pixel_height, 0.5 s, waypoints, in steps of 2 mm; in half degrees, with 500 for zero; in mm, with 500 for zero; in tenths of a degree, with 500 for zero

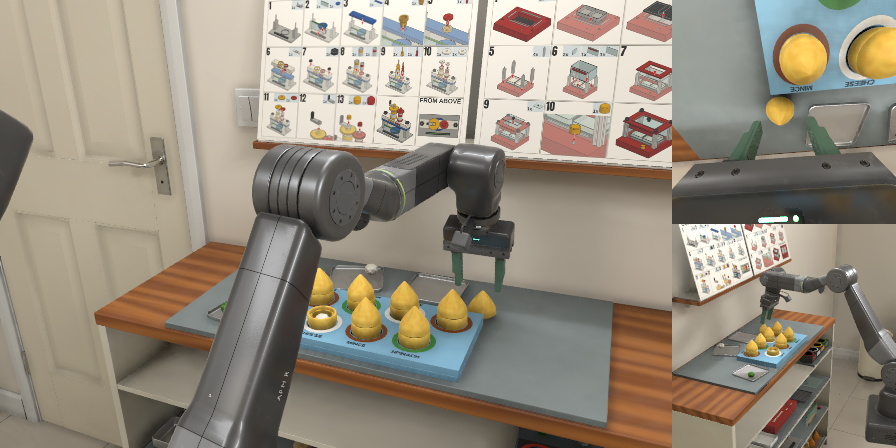R 235 479 961, 9 97 21, -91 -1 42, 59. Base. Camera 1385, -1 35 94, 100 4 0

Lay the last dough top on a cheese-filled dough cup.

R482284448498500501500
